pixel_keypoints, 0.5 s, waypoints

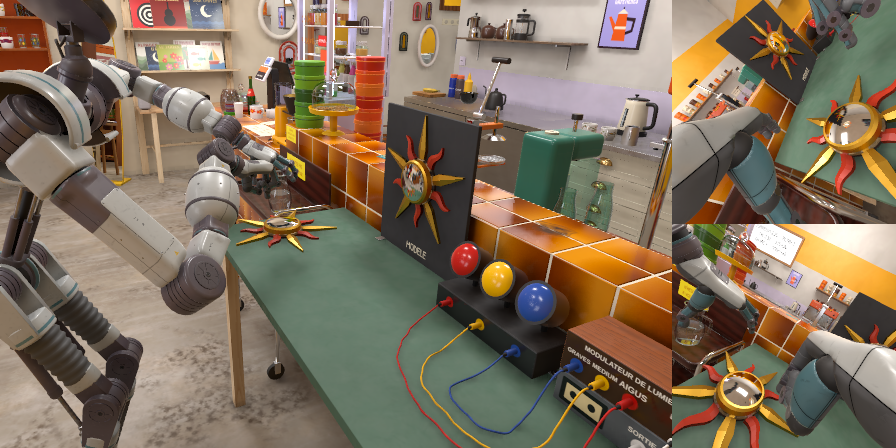R -227 -95 1641, 20 76 61, 77 -51 38, 0, tips 30 54 100, 26 60 154, 8 55 93. L -235 -165 1884, 27 78 56, -93 6 37, 119, tips 22 26 145, 30 -142 146, 6 -142 147. Base. Camera 707, 2 -93 -38

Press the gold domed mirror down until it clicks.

R420410499428458499433453499t501501501i500499500m500500500 L426393500422436500454431500t500500500i500500500m500500500 B500500500
